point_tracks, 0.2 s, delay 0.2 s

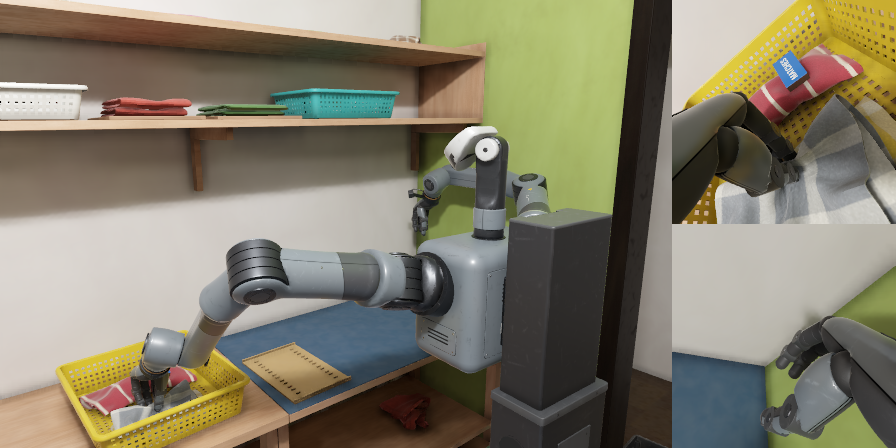R 317 21 1800, 2 98 20, -14 -20 97, 45, tips 17 16 124, 26 78 124, 6 78 125, -15 78 121. L -422 418 1127, -2 97 25, 68 20 -71, 0, tips 16 -36 124, 24 -52 125, 6 -51 126, -13 -47 121. Base. Camera 663, -2 -98 -20
0: (420.3, 197.0, 1.776)
1: (422.5, 230.6, 1.769)
2: (417.0, 226.9, 1.832)
3: (0.017, 0.016, 0.124)
4: (0.026, 0.078, 0.124)
5: (0.006, 0.078, 0.125)
6: (-0.015, 0.078, 0.121)
10: (151.2, 355.4, 1.097)
11: (156.5, 403.5, 1.120)
12: (153.0, 399.6, 1.134)
13: (0.016, -0.036, 0.124)
14: (0.024, -0.052, 0.125)
15: (0.006, -0.051, 0.126)
16: (-0.013, -0.047, 0.121)
base: (0.000, 0.000, 0.000)

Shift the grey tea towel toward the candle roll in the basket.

0: (420.2, 196.9, 1.776)
1: (422.5, 230.5, 1.769)
2: (417.0, 226.9, 1.832)
4: (0.027, 0.078, 0.125)
10: (150.3, 350.0, 1.094)
11: (156.1, 398.7, 1.115)
12: (152.5, 394.9, 1.130)
13: (0.019, -0.057, 0.117)
14: (0.023, -0.040, 0.121)
15: (0.006, -0.043, 0.122)
16: (-0.012, -0.048, 0.121)
